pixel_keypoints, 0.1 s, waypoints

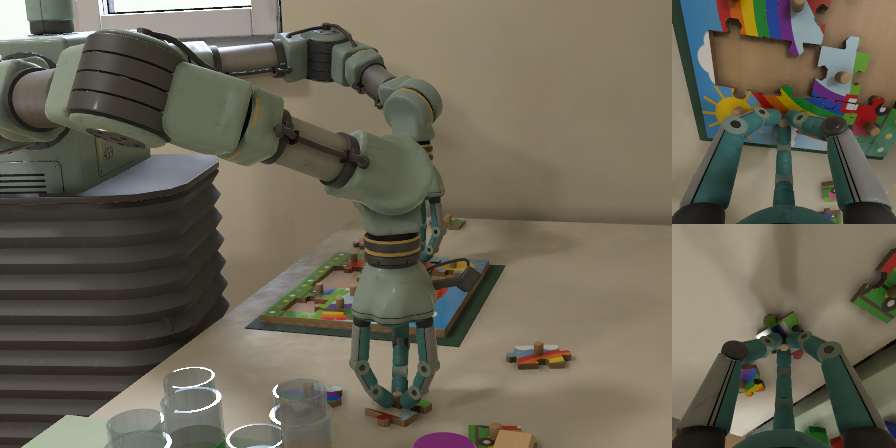R 68 183 967, 5 97 24, -18 25 -95, 9, tips 0 -12 147, 10 6 148, -12 7 148. L 135 48 1449, 5 99 12, -96 8 -27, 7, tips 0 10 146, 10 -6 146, -10 -6 146. Base. Camera 439, -5 -97 -24

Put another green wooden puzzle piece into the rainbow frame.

R557572496561723492559733500t500508495i488493491m512493492 L578440502574549503587547502t500501500i501500500m499500500 B500500500
